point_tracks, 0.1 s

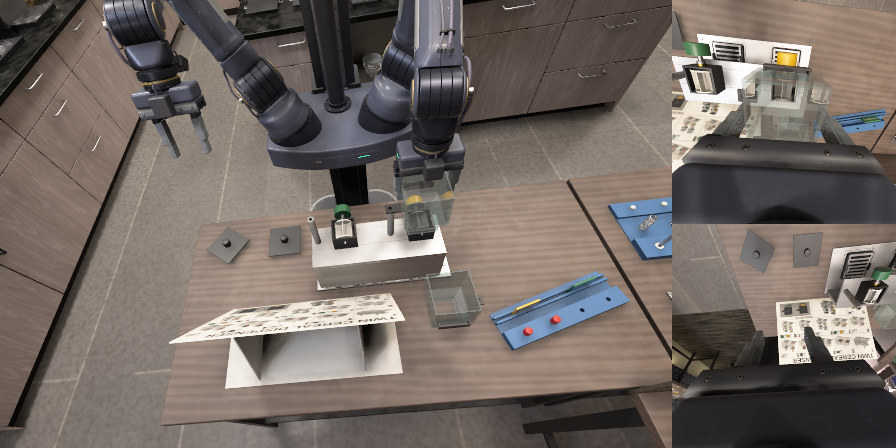R -294 -152 668, 14 80 58, 99 -12 -7, 56. L 180 -71 673, 13 55 83, 99 -13 -7, 94. Base. Camera 832, -13 -55 -83
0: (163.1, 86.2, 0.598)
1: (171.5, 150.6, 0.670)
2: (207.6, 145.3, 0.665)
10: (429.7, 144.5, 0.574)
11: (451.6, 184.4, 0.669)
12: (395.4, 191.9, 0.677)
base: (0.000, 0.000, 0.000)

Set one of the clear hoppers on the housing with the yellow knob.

0: (163.6, 85.2, 0.598)
1: (171.9, 149.7, 0.671)
2: (208.0, 144.5, 0.665)
10: (430.2, 144.9, 0.578)
11: (449.7, 185.2, 0.673)
12: (398.6, 191.9, 0.681)
